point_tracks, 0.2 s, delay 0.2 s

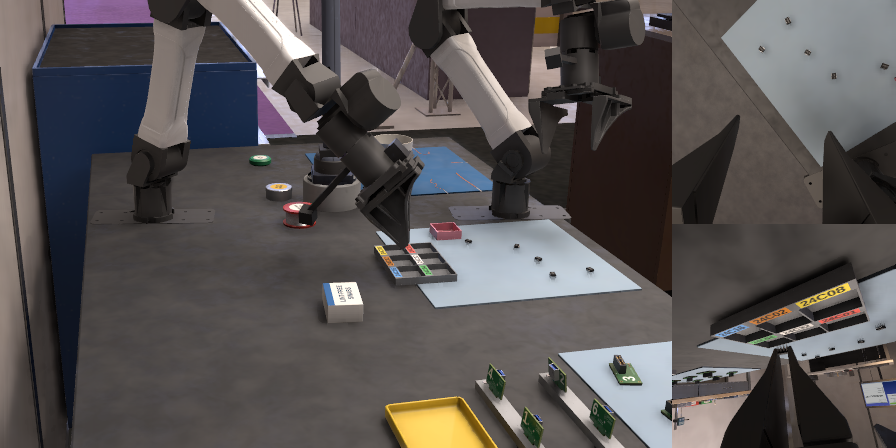R 92 23 1291, 68 73 9, 21 -31 93, 9. L 346 -119 1351, 1 100 -2, -78 2 62, 75. Camera 502, 1 -94 -34
0: (342.7, 177.1, 1.280)
1: (398.4, 242.2, 1.277)
2: (401.3, 235.7, 1.304)
10: (566.3, 63.1, 1.353)
11: (538.1, 145.6, 1.380)
12: (598.1, 141.0, 1.321)

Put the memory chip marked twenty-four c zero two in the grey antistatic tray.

0: (343.6, 189.9, 1.287)
1: (398.3, 255.0, 1.288)
2: (400.9, 248.2, 1.313)
